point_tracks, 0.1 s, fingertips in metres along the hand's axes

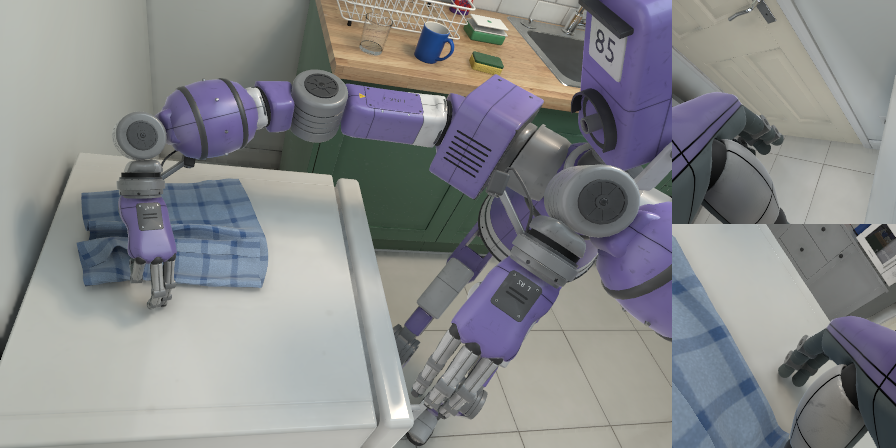R -296 86 733, -38 73 57, 49 67 -55, 84, tips 15 -6 123, 24 93 125, 7 94 125, -10 40 66. L 128 148 524, -23 67 71, 59 -48 64, 96, tips 15 12 123, 21 -106 124, 4 -106 125, -13 -107 122. Camera 1510, 23 -67 -71
0: (160.8, 221.2, 0.665)
1: (140.0, 253.5, 0.761)
2: (157.9, 302.0, 0.704)
3 thumb: (0.015, -0.006, 0.123)
4 index: (0.024, 0.093, 0.125)
5 middle: (0.007, 0.094, 0.125)
6 ring: (-0.010, 0.040, 0.066)
10: (498.2, 294.7, 0.439)
11: (468.3, 321.7, 0.561)
12: (423.8, 390.1, 0.486)
13 thumb: (0.015, 0.012, 0.123)
14 index: (0.021, -0.106, 0.124)
15 middle: (0.004, -0.106, 0.125)
16 ring: (-0.013, -0.107, 0.122)

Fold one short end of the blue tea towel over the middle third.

0: (160.3, 219.7, 0.668)
1: (139.2, 250.5, 0.766)
2: (158.2, 302.0, 0.705)
3 thumb: (0.016, -0.009, 0.123)
4 index: (0.024, 0.098, 0.125)
5 middle: (0.007, 0.098, 0.125)
10: (497.8, 294.6, 0.439)
11: (468.0, 321.6, 0.561)
12: (423.5, 390.0, 0.486)
